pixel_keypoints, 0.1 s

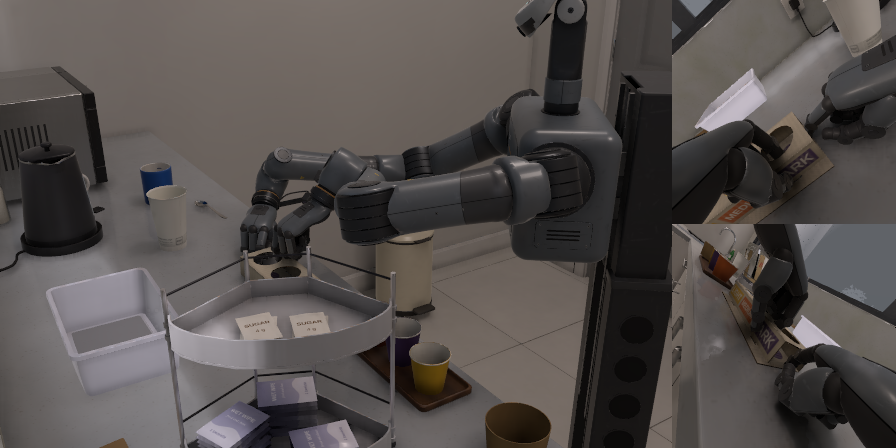R -166 89 1592, -7 100 2, -21 1 -98, 0, tips 36 77 94, 30 110 121, 6 40 64, -13 38 59. L -89 78 1503, -4 93 36, 86 -15 48, 0, tips 17 -48 121, 25 -63 123, 6 -45 63, -14 -43 56. Base. Camera 688, -2 -92 -39

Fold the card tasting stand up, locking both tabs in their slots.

R428484501426564504423566504t500500500i498483505m500500500r500500501 L456476501460555501451558501t501491496i500508498m500500500r500500500 B500500500
